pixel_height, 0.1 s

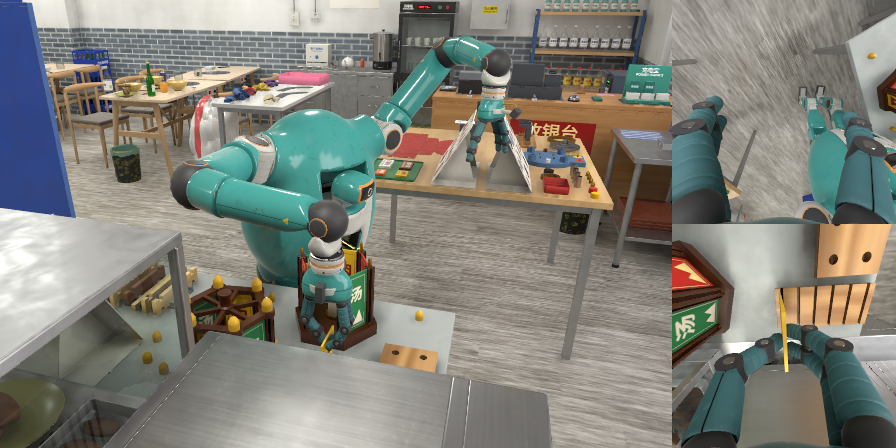R -15 575 814, -1 100 0, 96 1 -29, 0, tips 0 -7 145, 12 7 146, -12 7 146. L 414 386 1417, 0 100 0, -76 0 -64, 126, tips 0 75 145, 12 -74 147, -12 -74 147. Base. Camera 756, 0 39 92, 100 0 0

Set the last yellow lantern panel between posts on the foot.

R336321205500500500501t500531478i500475485m500475486 L486151370
